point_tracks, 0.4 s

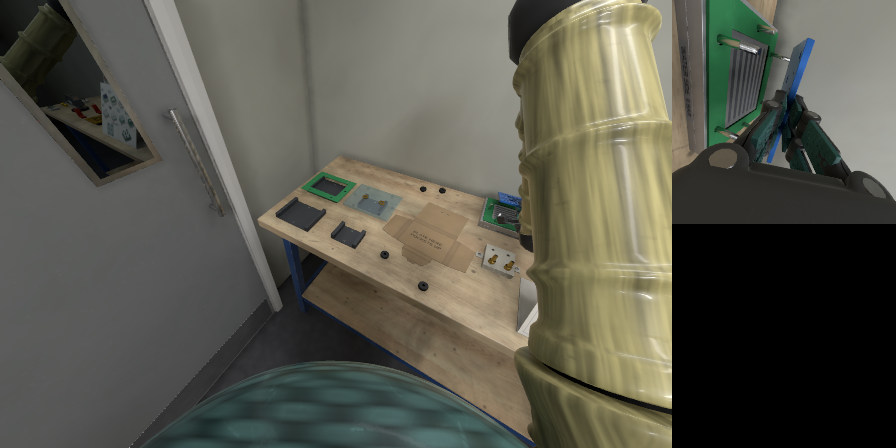R 633 -51 743, 51 -36 78, 15 -85 -50, 7. Base. Camera 597, 0 -72 -70
0: (531.9, 220.5, 0.650)
1: (523.5, 211.2, 0.750)
2: (528.2, 204.1, 0.737)
base: (0.000, 0.000, 0.000)

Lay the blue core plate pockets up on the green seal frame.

0: (529.5, 223.1, 0.658)
1: (522.2, 212.5, 0.756)
2: (525.6, 207.3, 0.746)
